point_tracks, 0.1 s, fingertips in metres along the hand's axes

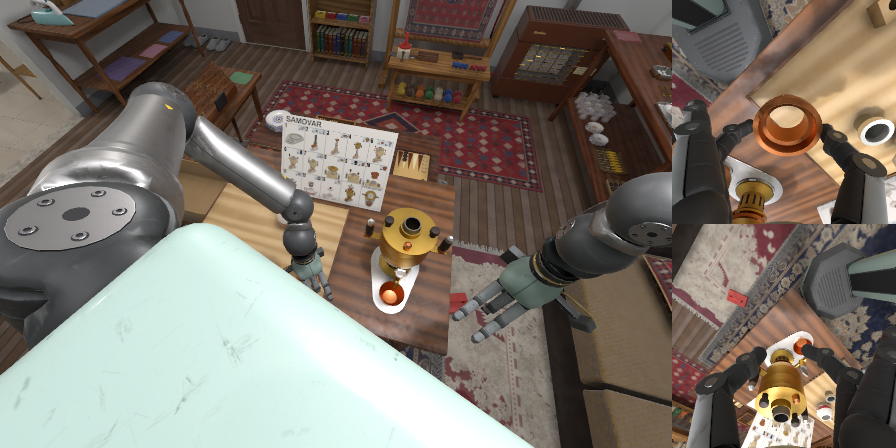R 327 148 535, 0 53 85, -82 48 -30, 40, tips 0 -30 145, 23 103 129, 0 28 147, -23 102 129. L -81 158 805, 1 54 84, -50 -73 47, 71, tips 0 49 145, 23 -89 140, 0 -40 146, -23 -88 140. Base. Head 35 58. Camera 875, 0 -53 -85
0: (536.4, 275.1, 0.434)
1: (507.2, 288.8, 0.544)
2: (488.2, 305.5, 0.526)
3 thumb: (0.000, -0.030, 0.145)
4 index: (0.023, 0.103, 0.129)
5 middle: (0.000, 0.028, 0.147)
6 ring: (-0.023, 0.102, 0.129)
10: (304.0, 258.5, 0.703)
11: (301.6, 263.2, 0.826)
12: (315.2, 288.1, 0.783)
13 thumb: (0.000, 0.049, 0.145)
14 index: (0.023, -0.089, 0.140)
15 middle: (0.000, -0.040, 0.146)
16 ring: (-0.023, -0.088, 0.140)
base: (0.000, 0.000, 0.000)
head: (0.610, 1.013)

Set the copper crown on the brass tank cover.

0: (536.5, 275.3, 0.434)
1: (507.5, 288.8, 0.545)
2: (488.1, 305.8, 0.526)
4 index: (0.023, 0.102, 0.129)
5 middle: (0.000, 0.028, 0.146)
10: (308.5, 247.2, 0.657)
11: (306.2, 256.0, 0.776)
12: (318.5, 277.7, 0.740)
13 thumb: (0.000, 0.037, 0.144)
14 index: (0.023, -0.088, 0.140)
15 middle: (0.000, -0.021, 0.143)
16 ring: (-0.023, -0.082, 0.143)
